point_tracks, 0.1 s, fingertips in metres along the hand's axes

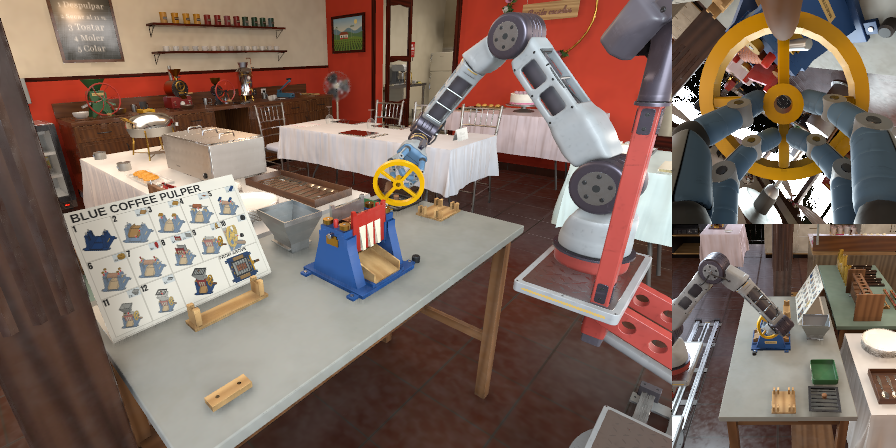R 197 -138 1158, -39 73 -56, 81 57 18, 24, tips 19 -20 145, 18 20 146, -18 9 145, -18 -10 146. Base. Camera 550, -3 -92 -38
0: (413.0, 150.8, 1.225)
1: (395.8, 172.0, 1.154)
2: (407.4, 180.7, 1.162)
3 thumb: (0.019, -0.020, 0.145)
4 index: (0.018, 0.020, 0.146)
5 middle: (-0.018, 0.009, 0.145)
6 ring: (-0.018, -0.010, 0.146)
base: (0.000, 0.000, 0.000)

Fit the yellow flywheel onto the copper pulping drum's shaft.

0: (416.9, 161.0, 1.236)
1: (397.0, 181.7, 1.171)
2: (405.7, 186.5, 1.166)
3 thumb: (0.018, 0.006, 0.133)
4 index: (0.018, -0.020, 0.123)
5 middle: (-0.018, -0.027, 0.121)
6 ring: (-0.018, 0.029, 0.119)
